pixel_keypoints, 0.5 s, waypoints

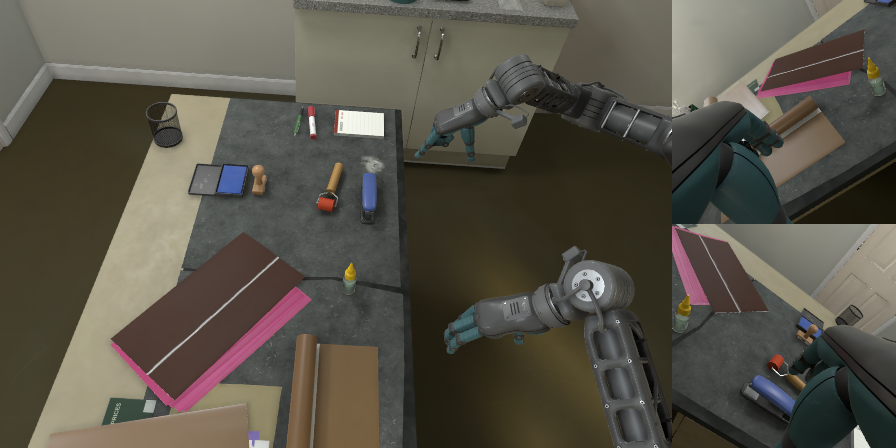R 240 -152 1141, -5 63 78, -100 -7 -1, 71, tips 15 -12 123, 15 105 124, 6 44 75, -10 40 67. L 254 192 881, -5 63 78, 100 7 0, 96, tips 15 12 123, 21 -106 124, 4 -106 125, -13 -107 122. Base. Camera 1021, 5 -63 -78

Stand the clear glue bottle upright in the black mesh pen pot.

R588377475592438479565439476t500519502i500474501m500500500r500501499 L668612499 B500500500
